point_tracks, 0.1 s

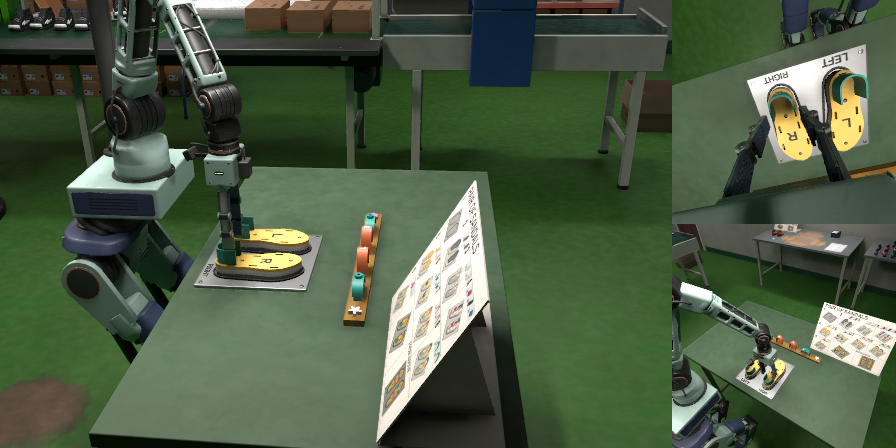R -218 17 1577, 3 90 43, 14 -43 89, 54. Base. Camera 1616, -3 -90 -43
0: (226.1, 178.4, 1.525)
1: (226.6, 239.2, 1.544)
2: (235.7, 223.7, 1.610)
base: (0.000, 0.000, 0.000)

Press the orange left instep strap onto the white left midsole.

0: (239.3, 174.9, 1.519)
1: (237.5, 236.7, 1.535)
2: (250.4, 219.8, 1.607)
